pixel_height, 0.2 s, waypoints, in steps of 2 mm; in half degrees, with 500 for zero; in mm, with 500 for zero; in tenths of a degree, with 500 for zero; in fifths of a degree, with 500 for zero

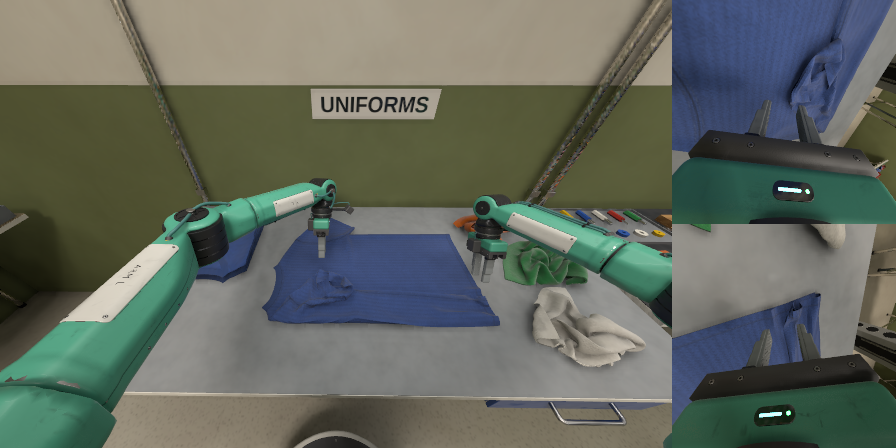R 440 559 422, 0 90 -44, 0 -44 -90, 38. L -48 560 518, -1 90 -44, 0 -44 -90, 38. Base. Head 0 40. Camera 1436, 0 65 76, 100 0 0

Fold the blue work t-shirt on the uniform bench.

R479265448517500500500 L321244447517500499500 B500500500
